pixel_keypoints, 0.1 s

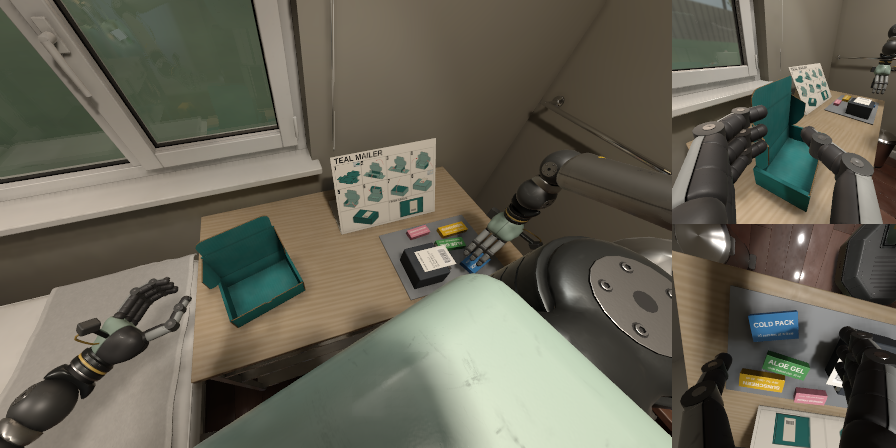R 485 71 758, 0 62 78, -83 44 -35, 123, tips 0 -71 145, 23 70 146, 0 69 147, -23 70 147. L -363 160 532, 54 -61 58, 84 47 -27, 38, tips 0 29 145, 23 -28 147, 0 -27 146, -23 -27 147. Base. Head -30 52. Camera 776, 0 -61 -79

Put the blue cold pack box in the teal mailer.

R677499504667518501642548507t500499500i500500500m500500500r500499499 L282677502346614503331595500t500500500i500500499m500500500r500500500
